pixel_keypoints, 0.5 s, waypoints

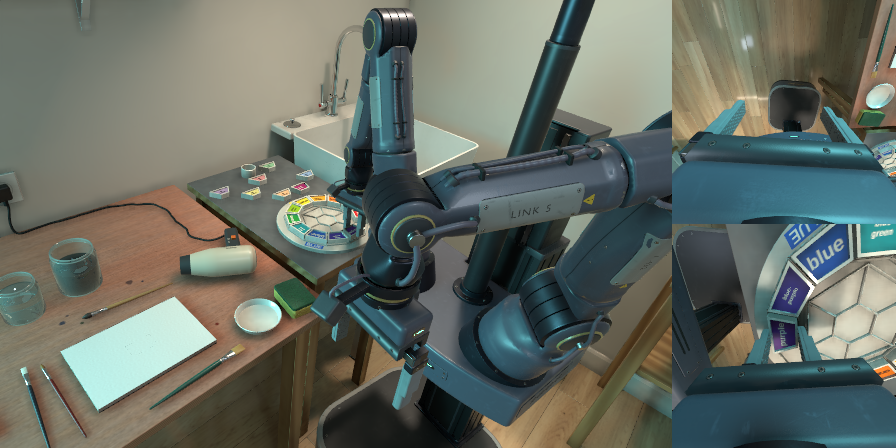R 49 13 1229, -6 85 52, -73 -40 56, 38. L 42 174 550, -10 83 55, -60 -49 63, 110. Base. Camera 720, 10 -83 -55

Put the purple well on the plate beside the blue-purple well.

R520452503526515499507500506 L547598500501654500568761500 B500500500
